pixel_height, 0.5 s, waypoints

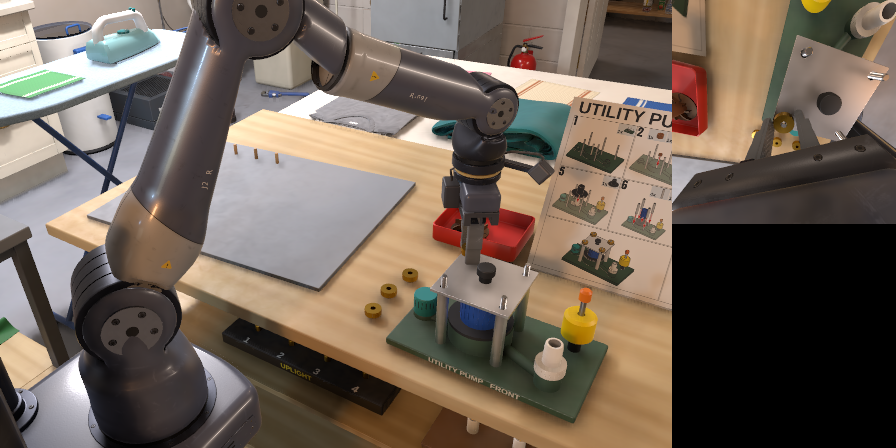R 179 519 756, 0 100 0, -3 0 -100, 32. Base. Camera 651, -2 53 85, 100 4 0

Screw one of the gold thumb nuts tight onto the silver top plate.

R469246132500365500500 B500500500
